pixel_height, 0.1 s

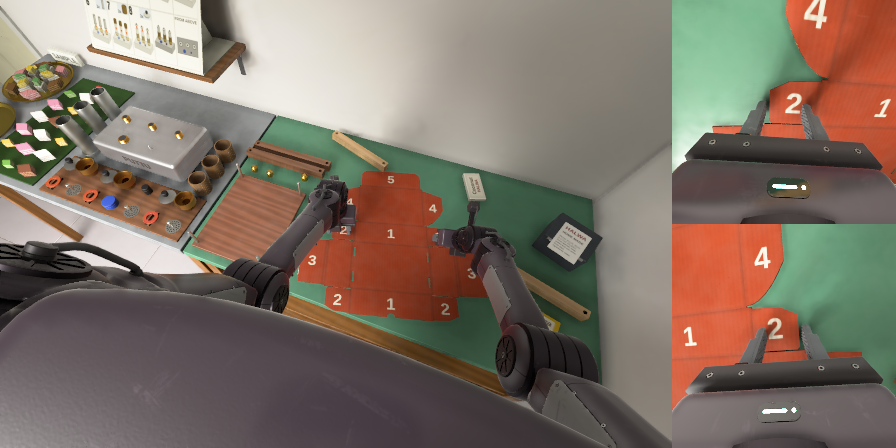R 330 822 430, -3 88 48, 99 9 -9, 50. L 8 824 463, 9 99 6, 99 -8 -9, 50. Base. Camera 840, 0 86 51, 100 0 0

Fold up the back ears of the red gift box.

R442239017500500501499 L341229016500500499499 B500500500
